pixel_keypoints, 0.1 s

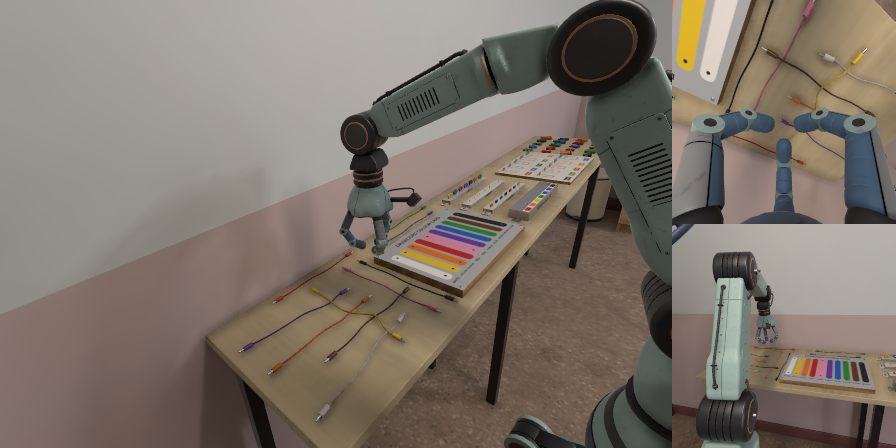R 79 54 744, 9 90 42, -69 36 -63, 25, tips 0 -20 132, 18 10 132, -18 10 132. Base. Camera 495, -9 -90 -42

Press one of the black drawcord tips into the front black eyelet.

R527457578536521575522534573t500500500i500500500m500500500 B500500500
